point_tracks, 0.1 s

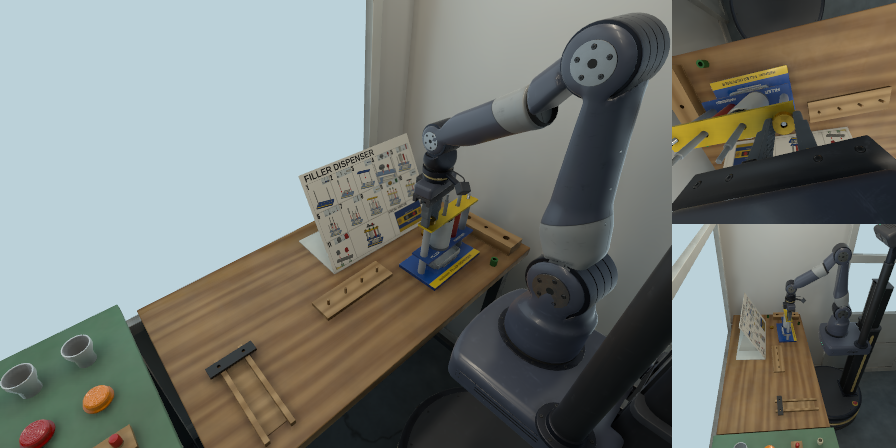R 238 -13 937, 3 79 61, -71 45 -55, 28. Base. Camera 778, -3 -79 -62
0: (435.3, 176.9, 0.863)
1: (434.1, 213.6, 0.950)
2: (423.3, 222.0, 0.924)
base: (0.000, 0.000, 0.000)

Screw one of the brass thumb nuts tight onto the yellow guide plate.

0: (435.0, 177.1, 0.864)
1: (435.4, 212.4, 0.955)
2: (421.3, 223.5, 0.921)
